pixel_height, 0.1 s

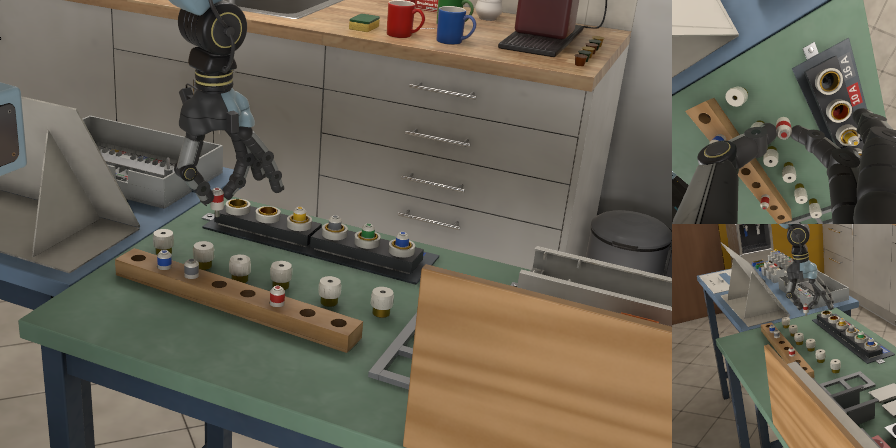R -163 629 1452, 3 100 2, 82 -3 57, 17, tips 0 -22 176, 30 98 175, 0 19 178, -30 98 175. Camera 742, 2 43 90, 100 -5 0

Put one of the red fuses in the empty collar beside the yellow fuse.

R244180113501481499485t500506498i500496502m500490496r500496501
